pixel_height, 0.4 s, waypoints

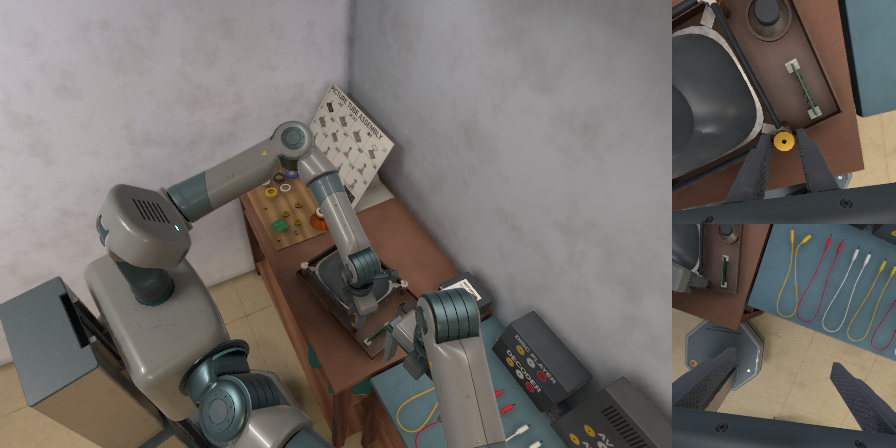R 161 766 268, 0 100 0, 63 0 -78, 128. L 75 1055 552, 0 100 0, 36 0 -93, 34. Base. Camera 1144, 1 76 65, 100 -2 0

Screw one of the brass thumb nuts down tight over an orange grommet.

R415382379 L355316090500387500500 B500500500
